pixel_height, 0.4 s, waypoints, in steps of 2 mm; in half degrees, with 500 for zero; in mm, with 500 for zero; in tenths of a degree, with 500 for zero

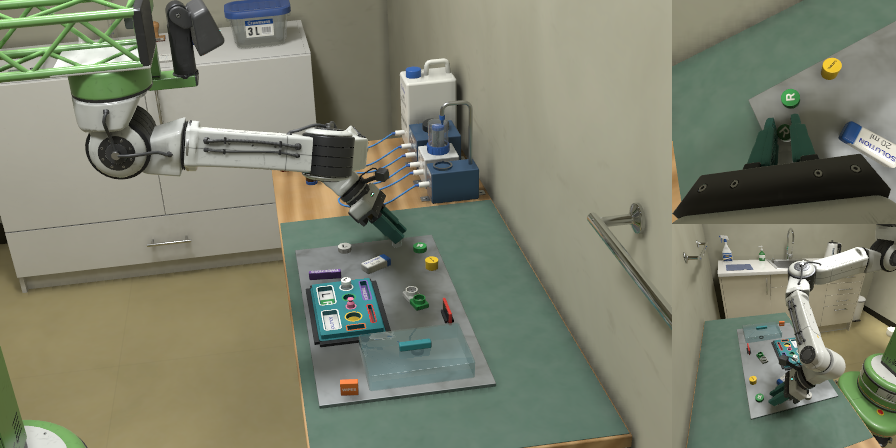R 74 1019 1826, 66 74 -16, -23 0 -97, 21. Base. Camera 1861, -3 47 88, 100 7 0

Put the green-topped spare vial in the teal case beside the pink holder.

R396216442500500500497 B500500500
